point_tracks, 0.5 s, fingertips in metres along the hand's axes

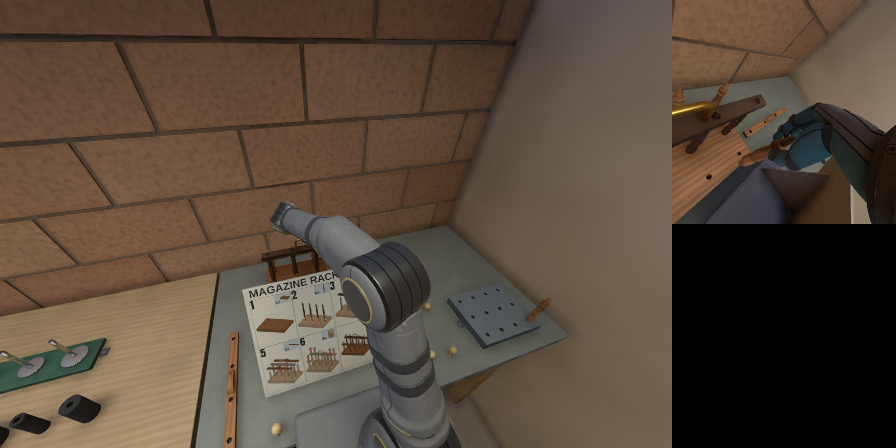R -21 86 692, 5 77 63, 85 -36 38, 11, tips 13 27 104, 20 51 105, 5 50 105. Base. Camera 719, 0 -79 -61
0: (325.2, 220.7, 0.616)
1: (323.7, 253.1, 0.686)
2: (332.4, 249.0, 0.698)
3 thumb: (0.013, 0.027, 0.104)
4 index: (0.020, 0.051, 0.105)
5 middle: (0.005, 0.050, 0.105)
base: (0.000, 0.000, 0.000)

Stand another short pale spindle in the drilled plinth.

0: (315.1, 239.5, 0.657)
1: (316.0, 267.4, 0.729)
2: (321.4, 264.8, 0.737)
3 thumb: (0.012, 0.035, 0.102)
4 index: (0.019, 0.048, 0.104)
5 middle: (0.005, 0.045, 0.103)
